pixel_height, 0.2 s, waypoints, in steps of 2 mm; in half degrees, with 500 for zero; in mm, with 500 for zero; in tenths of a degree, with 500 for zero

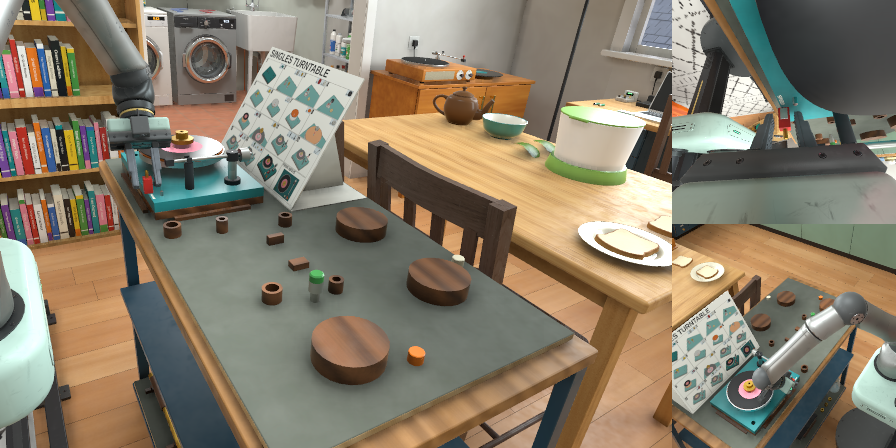R -332 375 884, 27 77 -58, 91 0 42, 29. Base. Camera 1249, 4 44 90, 100 -8 0

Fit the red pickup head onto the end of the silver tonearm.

R146180437500500500471 B500500500
